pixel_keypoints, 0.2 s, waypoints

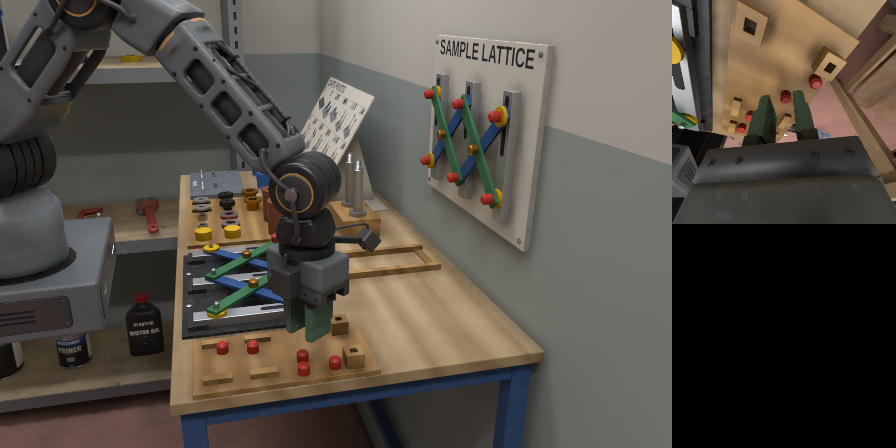R -36 130 754, 0 94 35, 75 23 -62, 24. Base. Camera 440, 0 -94 -34

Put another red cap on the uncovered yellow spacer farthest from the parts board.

R470531505 B500500500
